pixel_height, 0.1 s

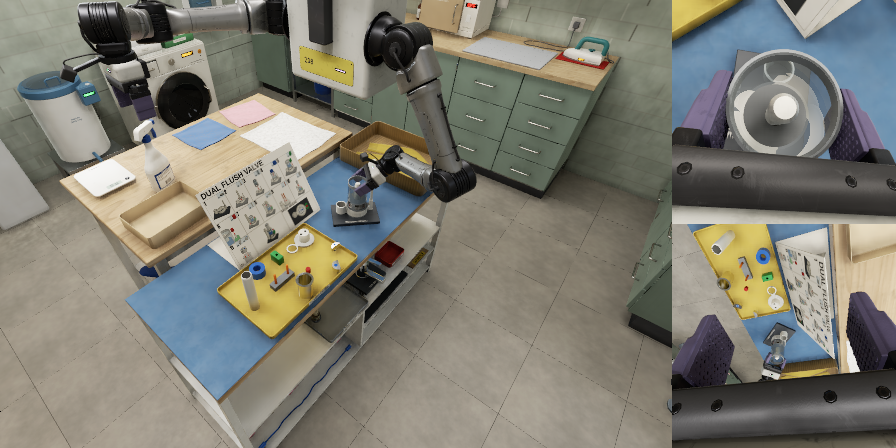R -461 392 800, 0 100 -5, -71 4 70, 94. L 83 858 1109, -78 62 -8, -10 0 100, 75. Base. Camera 1012, 0 69 72, 100 0 0

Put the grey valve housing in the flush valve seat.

R135105621 L357183156500500499490 B500500500
